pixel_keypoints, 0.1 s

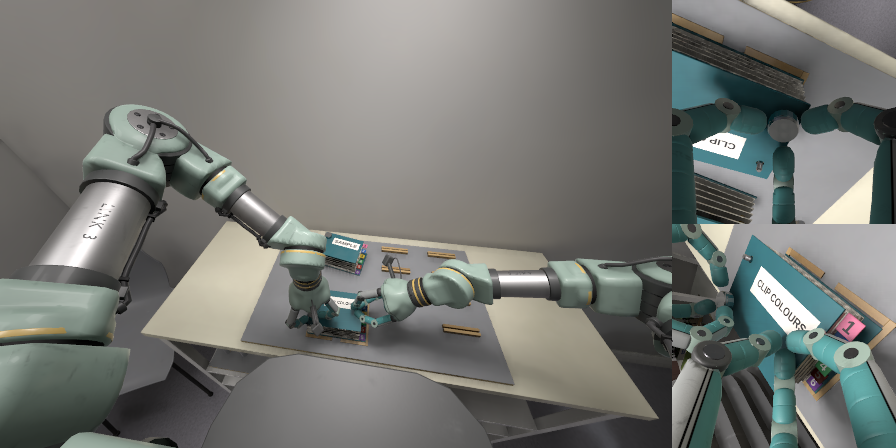R 57 215 570, -76 40 51, 63 63 44, 5, tips 0 -11 147, 9 6 146, -8 5 147. L -59 227 565, 0 75 67, -70 47 -53, 30, tips 0 23 132, 20 -12 133, -20 -12 132. Base. Camera 629, 0 -75 -67

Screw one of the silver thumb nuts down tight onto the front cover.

R564608502517620499525629505t500500500i502503501m497503502 L472593501474650485478617514t500500500i500500500m500500500 B500500500
